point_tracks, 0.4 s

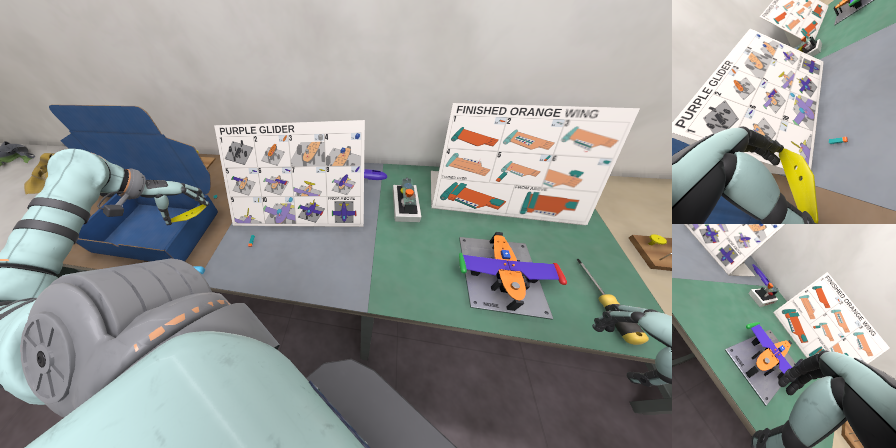R 408 181 348, 7 64 76, 4 -77 64, 52, tips 13 7 104, 18 71 105, 3 72 105. L -386 -32 625, 7 64 76, -74 54 -39, 81, tips 13 8 104, 18 -90 104, 4 -81 105. Base. Head 42 45. Camera 1383, -7 -64 -76
0: (711.6, 321.3, 0.256)
1: (637.8, 378.4, 0.325)
2: (601.7, 323.0, 0.371)
3: (0.013, 0.007, 0.104)
4: (0.018, 0.071, 0.105)
5: (0.003, 0.072, 0.105)
10: (156.3, 173.6, 0.533)
11: (165.9, 221.2, 0.605)
12: (204.3, 200.8, 0.644)
13: (0.013, 0.008, 0.104)
14: (0.018, -0.090, 0.104)
15: (0.004, -0.081, 0.105)
base: (0.000, 0.000, 0.000)
head: (0.734, 0.793)

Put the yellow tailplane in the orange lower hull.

0: (712.0, 321.4, 0.256)
1: (638.1, 378.5, 0.325)
2: (602.0, 323.0, 0.371)
3: (0.013, 0.006, 0.104)
4: (0.018, 0.072, 0.105)
10: (156.5, 173.5, 0.533)
11: (169.1, 219.5, 0.608)
12: (201.8, 202.1, 0.641)
13: (0.013, 0.003, 0.105)
14: (0.018, -0.085, 0.106)
15: (0.003, -0.081, 0.105)
base: (0.062, -0.075, 0.019)
head: (0.732, 0.793)
